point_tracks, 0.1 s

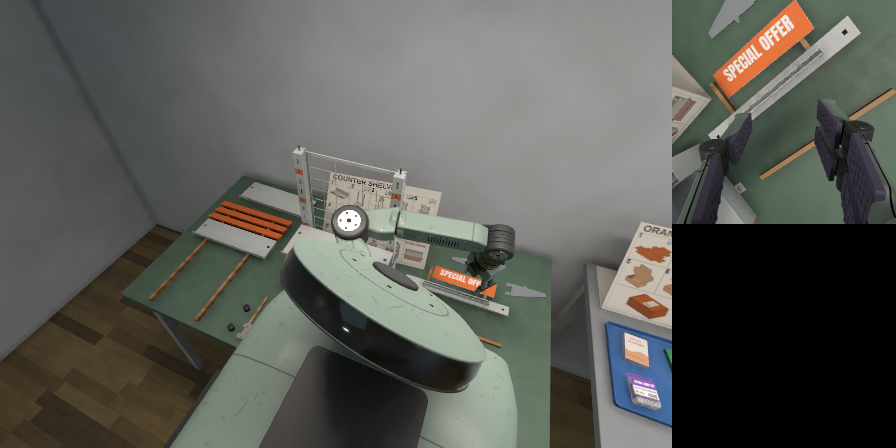R 421 163 1039, 12 48 87, 45 75 -48, 57. Base. Camera 1796, -2 -71 -70
0: (484.6, 261.8, 0.934)
1: (466.2, 266.7, 1.057)
2: (482.7, 287.8, 1.020)
base: (0.000, 0.000, 0.000)

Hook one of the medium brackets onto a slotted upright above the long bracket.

0: (483.1, 256.6, 0.965)
1: (462.6, 265.2, 1.085)
2: (484.1, 281.2, 1.051)
